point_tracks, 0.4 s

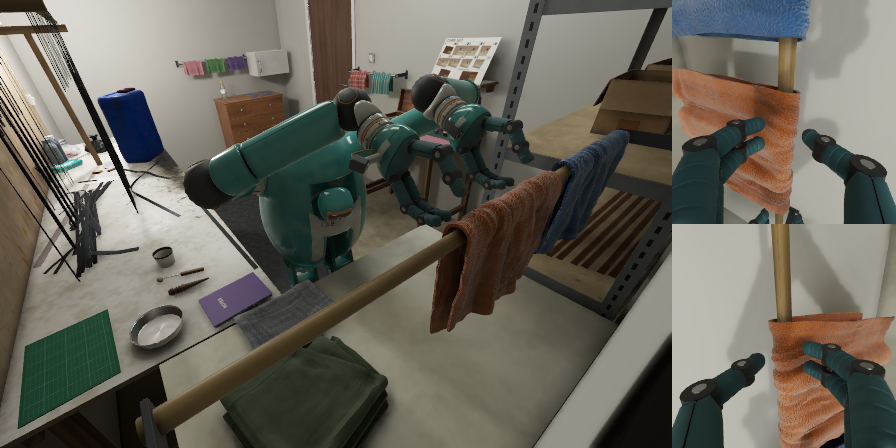R 155 -31 421, 54 72 -44, -18 61 77, 40, tips 0 -29 145, 12 28 147, -12 28 146. L 298 -94 508, 46 75 -48, 18 -60 -78, 39, tips 0 28 145, 12 -28 146, -12 -28 146. Base. Camera 1554, -5 -84 -54
0: (391.8, 148.8, 0.474)
1: (455.9, 186.0, 0.398)
2: (435.9, 214.5, 0.444)
3: (0.000, -0.029, 0.145)
4: (0.012, 0.028, 0.147)
5: (-0.012, 0.028, 0.146)
10: (464.2, 125.4, 0.565)
11: (522.9, 153.9, 0.485)
12: (500.8, 180.0, 0.531)
13: (0.000, 0.028, 0.145)
14: (0.012, -0.028, 0.146)
15: (-0.012, -0.028, 0.146)
base: (0.000, 0.000, 0.000)

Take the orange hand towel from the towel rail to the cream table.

0: (388.4, 172.5, 0.501)
1: (451.0, 196.0, 0.411)
2: (439.6, 225.9, 0.447)
3: (0.000, -0.027, 0.145)
4: (0.012, 0.026, 0.146)
5: (-0.012, 0.027, 0.147)
10: (458.1, 146.6, 0.593)
11: (516.4, 163.6, 0.498)
12: (502.6, 190.4, 0.534)
13: (0.000, 0.027, 0.145)
14: (0.012, -0.026, 0.146)
15: (-0.012, -0.026, 0.146)
